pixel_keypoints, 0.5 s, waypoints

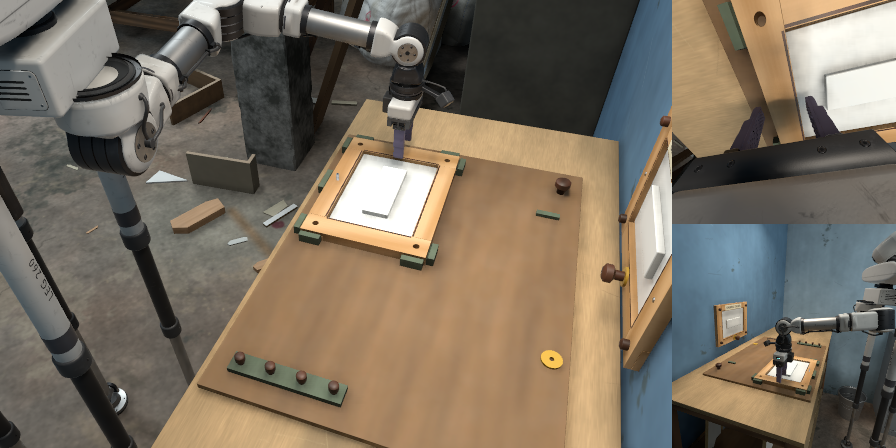R 144 -173 1215, 2 74 68, -34 64 -69, 58. Base. Camera 1594, -2 -74 -68

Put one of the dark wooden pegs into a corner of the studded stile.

R554318408554387407548408421 B500499500
